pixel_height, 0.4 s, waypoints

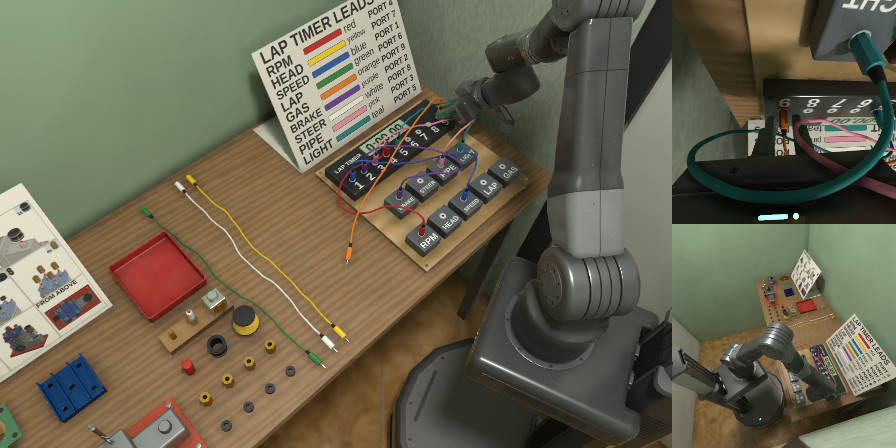R 278 974 986, -51 77 39, -61 0 -79, 20. Base. Camera 1042, 1 83 56, 100 -1 0

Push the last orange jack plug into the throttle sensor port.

R463072204509505499500 B500500500
